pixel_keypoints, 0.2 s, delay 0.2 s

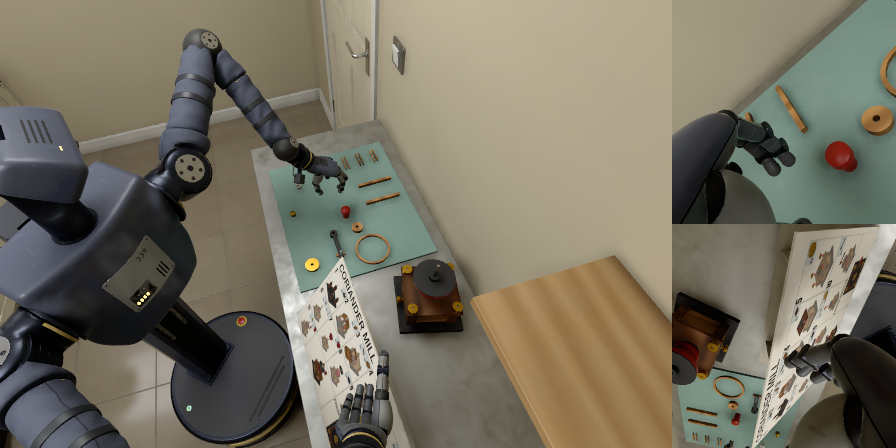R 71 249 609, 18 -65 73, -3 74 67, 96, tips 15 -12 123, 21 106 124, 4 106 125, -13 107 122, -28 104 102. L -19 -110 1192, 8 57 82, -98 21 -5, 45, tips 15 -17 124, 23 -77 126, 6 -77 125, -10 -40 66, -21 -39 60. Base. Camera 1019, -7 -57 -82

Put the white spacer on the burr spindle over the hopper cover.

R534847500546699500539749500t500500500r500500500 L463396563458438556480430559t499500500r500500500l501500499 B500500500
